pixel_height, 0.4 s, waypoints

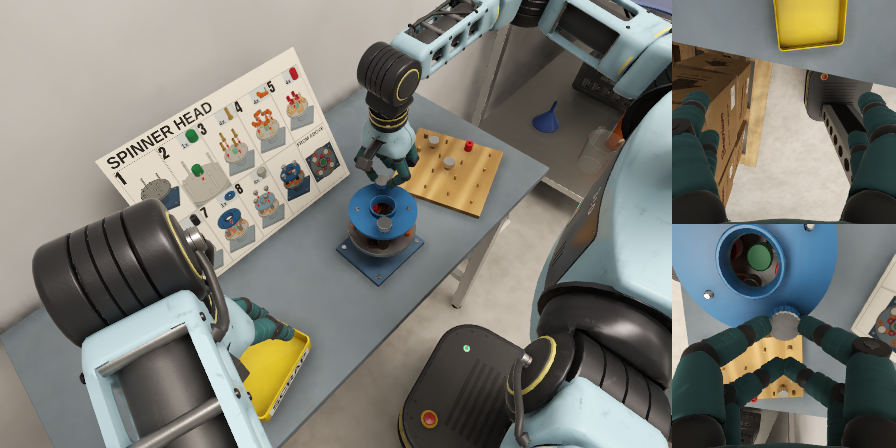R 66 577 506, 5 100 7, -86 0 52, 17, tips 19 -16 130, 19 17 130, -19 4 126, -19 -5 126. L -127 423 109, 0 100 0, 57 0 82, 112, tips 19 66 131, 19 -66 131, -19 -66 131, -19 66 131. Base. Camera 739, -4 82 56, 100 5 0

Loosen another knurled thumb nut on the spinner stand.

R375171163500366500485t499533480i500455465m500467472r500532474 L229374316500500500500 B500500500
